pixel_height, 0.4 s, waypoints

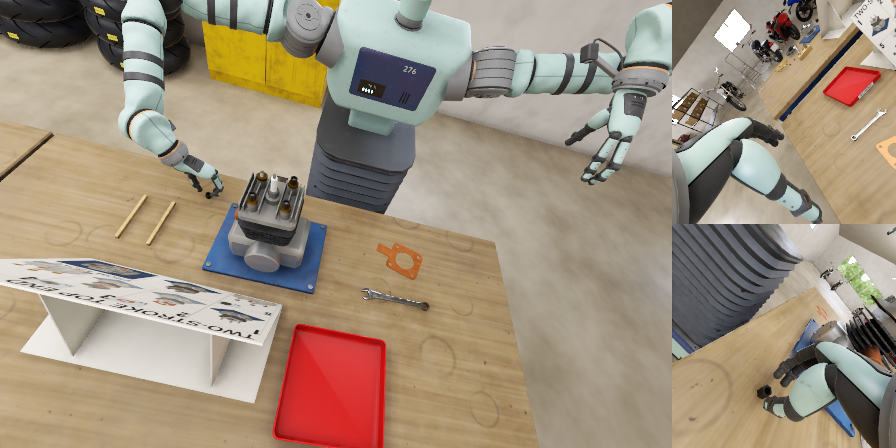R -208 632 525, 0 100 0, 99 0 -12, 23, tips 12 21 104, 20 57 105, 6 56 105. L 500 268 408, 0 100 0, 15 0 99, 81, tips 13 10 103, 18 -89 104, 3 -90 105. Base. Camera 665, 17 79 59, 98 -20 0

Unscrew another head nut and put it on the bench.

R198145182500500500499t501501500i500500500m500501500 L579157397 B500500500
